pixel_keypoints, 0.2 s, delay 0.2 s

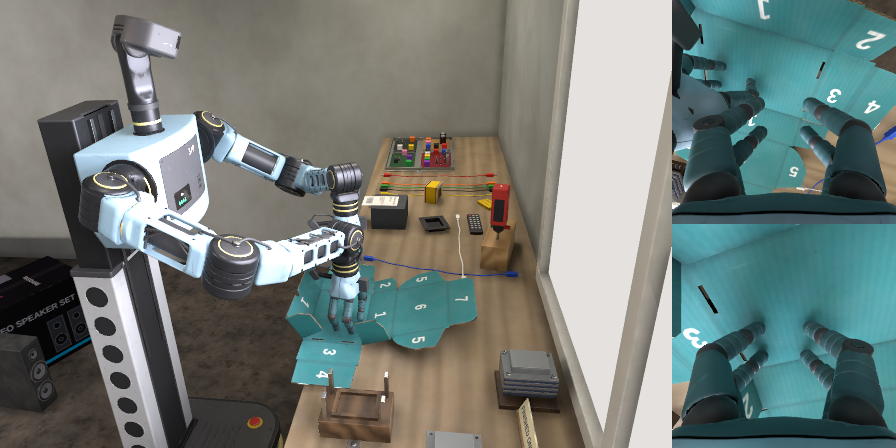R 29 227 1306, 5 90 43, 41 -41 82, 38, tips 19 -27 131, 19 28 132, -19 27 131, -19 -27 131. L 29 101 1364, 5 95 32, -8 -32 94, 39, tips 19 27 131, 19 -28 131, -19 -28 131, -19 27 132. Base. Camera 776, -6 -91 -42

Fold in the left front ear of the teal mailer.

R509584505506660502517637506t500500500i500500500m500500500r500500500 L509489499510552496512564501t500500500i500501500m500500500r500500500 B500500500
